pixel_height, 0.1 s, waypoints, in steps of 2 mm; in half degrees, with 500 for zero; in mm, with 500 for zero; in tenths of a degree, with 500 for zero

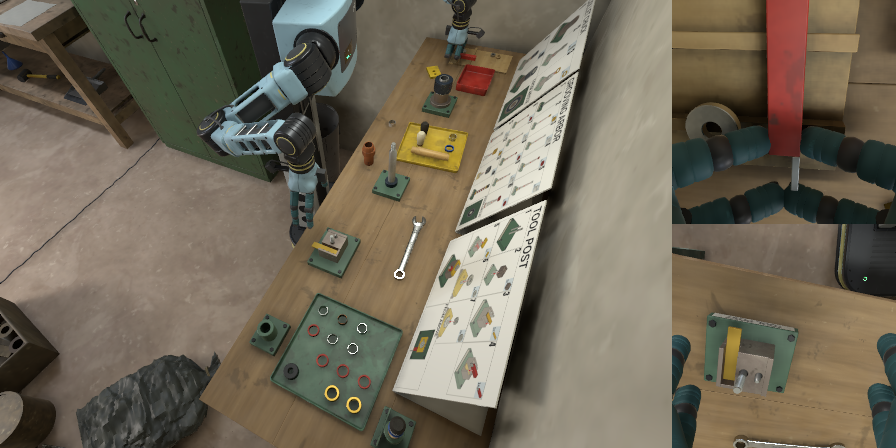R -127 724 563, 0 100 0, 25 0 97, 112, tips 19 -66 131, 19 66 131, -19 66 131, -19 -66 131. L 398 871 1364, 4 100 8, -44 8 -89, 12, tips 19 14 109, 19 -14 109, -19 -7 108, -19 7 108. Base. Camera 1741, -7 83 56, 100 9 0

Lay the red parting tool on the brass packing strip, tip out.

R309201509t500500500i500500500m500500500r500500500 L454056436500500500488t500492494i500512491m500510492r500490492 B500501500
